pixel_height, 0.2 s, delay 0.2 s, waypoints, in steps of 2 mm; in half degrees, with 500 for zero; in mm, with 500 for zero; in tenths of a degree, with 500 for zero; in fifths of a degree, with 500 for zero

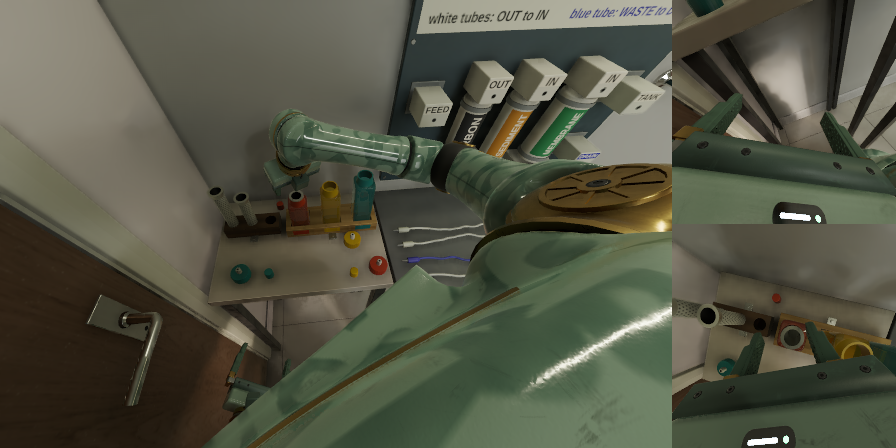R -114 439 437, -23 90 36, 84 0 53, 59. L -178 702 92, 5 39 92, 86 46 -24, 110. Base. Head -39 54. Camera 1428, 0 81 59, 100 0 0

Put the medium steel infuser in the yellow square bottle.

R245178509500458500500 L265356363 B500500500 E501500
